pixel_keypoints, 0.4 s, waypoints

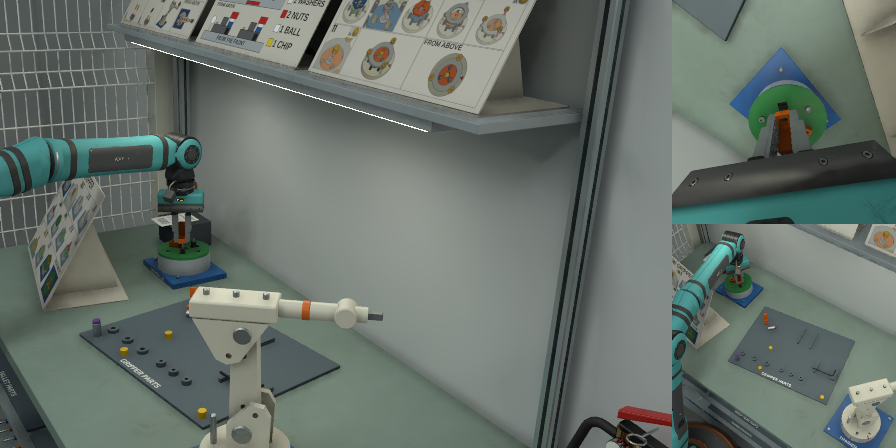R -392 33 1955, -4 94 33, -99 -1 -10, 17. Base. Camera 797, 4 -94 -33

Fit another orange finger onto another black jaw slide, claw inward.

R345451501351519501343519502 B500500500
